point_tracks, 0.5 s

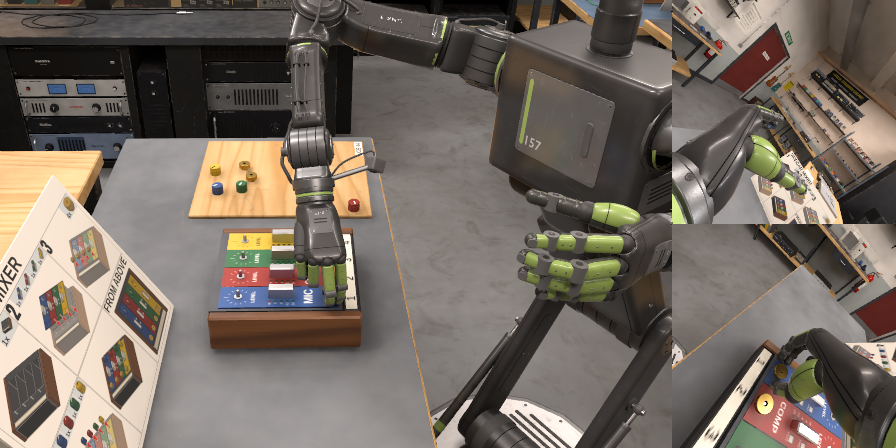R -9 101 1094, 0 82 57, 16 56 -81, 32, tips 15 24 125, 24 70 125, 7 70 125, -10 40 66, -21 39 59. L 195 -3 666, -95 -25 17, 26 -42 87, 96, tips 15 12 123, 21 -106 124, 4 -106 125, -13 -107 122, -28 -104 102. Base. Camera 782, 2 -83 -55
0: (329.3, 224.4, 1.026)
1: (327.1, 276.3, 1.115)
2: (332.2, 296.9, 1.073)
3: (0.015, 0.024, 0.125)
4: (0.024, 0.070, 0.125)
5: (0.007, 0.070, 0.125)
6: (-0.010, 0.040, 0.066)
7: (-0.021, 0.039, 0.059)
10: (664.2, 251.1, 0.646)
11: (536.4, 197.1, 0.717)
12: (535.6, 246.5, 0.616)
13: (0.015, 0.012, 0.123)
14: (0.021, -0.106, 0.124)
15: (0.004, -0.106, 0.125)
16: (-0.013, -0.107, 0.122)
17: (-0.028, -0.104, 0.102)
base: (0.000, 0.000, 0.000)

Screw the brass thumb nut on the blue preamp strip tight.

0: (329.8, 223.5, 1.027)
1: (318.5, 280.9, 1.104)
2: (340.1, 290.3, 1.086)
3: (0.015, 0.029, 0.125)
4: (0.024, 0.065, 0.125)
5: (0.007, 0.065, 0.125)
7: (-0.021, 0.040, 0.059)
10: (663.1, 250.5, 0.646)
11: (535.5, 196.7, 0.717)
12: (534.5, 246.0, 0.616)
